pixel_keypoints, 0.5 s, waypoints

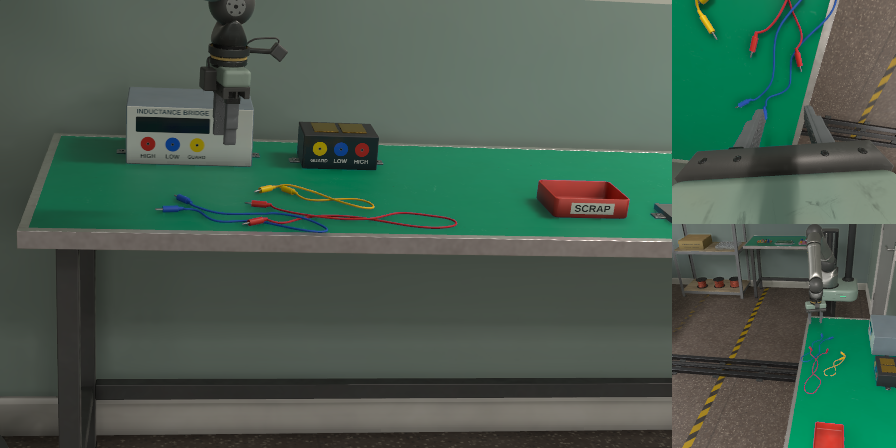R -193 -157 1931, -9 94 33, 38 34 -86, 52. Base. Camera 666, 7 -94 -33

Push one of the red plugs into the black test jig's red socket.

R409284519389379506413387533
